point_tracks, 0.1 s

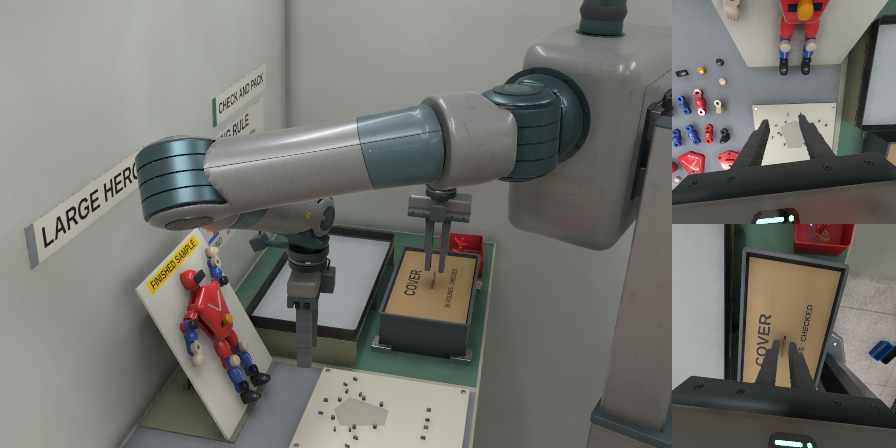R 216 89 1702, -2 91 41, 97 12 -20, 18. L -50 217 1347, -2 91 41, 12 -41 90, 54. Base. Camera 907, 2 -91 -41
0: (438.2, 213.7, 1.653)
1: (425.3, 262.9, 1.706)
2: (442.6, 265.1, 1.698)
10: (306.5, 287.7, 1.297)
11: (309.4, 337.0, 1.380)
12: (302.8, 360.8, 1.313)
base: (0.000, 0.000, 0.000)

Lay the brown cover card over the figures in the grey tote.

0: (442.0, 183.9, 1.662)
1: (429.2, 233.8, 1.715)
2: (446.4, 235.8, 1.707)
10: (306.7, 287.7, 1.297)
11: (309.5, 337.0, 1.380)
12: (303.0, 360.7, 1.313)
